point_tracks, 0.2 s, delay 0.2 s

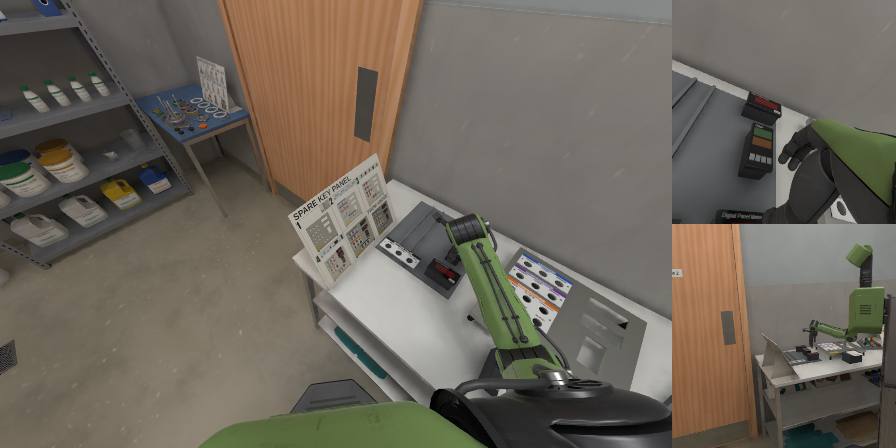R 391 99 708, -1 65 76, 91 -31 27, 56, tips 15 12 124, 24 82 125, 6 82 125, -10 40 66. Base. Camera 721, 0 -65 -76
0: (477.3, 230.7, 0.617)
1: (449.5, 258.5, 0.698)
2: (467.6, 250.2, 0.718)
3: (0.015, 0.012, 0.124)
4: (0.024, 0.082, 0.125)
5: (0.006, 0.082, 0.125)
6: (-0.010, 0.040, 0.066)
base: (0.000, 0.000, 0.000)

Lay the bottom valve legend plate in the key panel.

0: (477.4, 231.0, 0.616)
1: (449.5, 258.8, 0.697)
2: (467.8, 250.4, 0.718)
3: (0.015, 0.011, 0.124)
base: (-0.005, 0.000, 0.199)
